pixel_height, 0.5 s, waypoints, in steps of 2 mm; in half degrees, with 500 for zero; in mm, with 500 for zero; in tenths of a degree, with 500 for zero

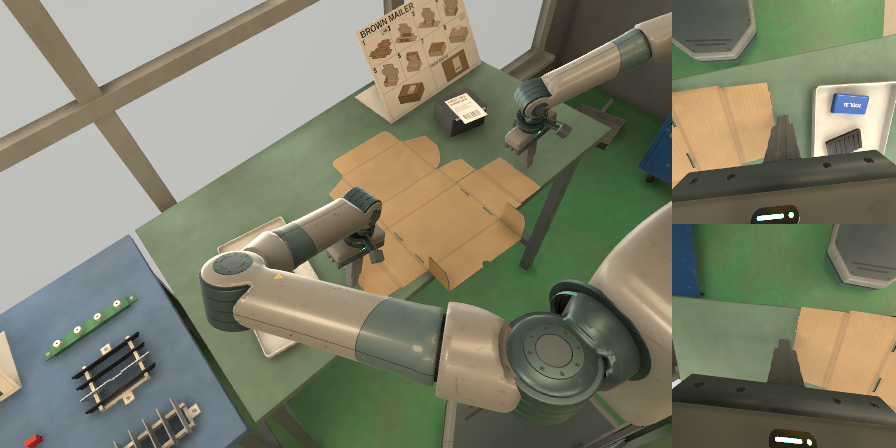R 412 983 864, 17 98 12, -81 21 -55, 0. L -86 984 525, -17 98 -12, -81 -20 -55, 0. Base. Camera 1869, -10 81 58, 99 13 0

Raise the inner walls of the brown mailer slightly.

R524166433500500500501 L353283433500500500501 B500500500
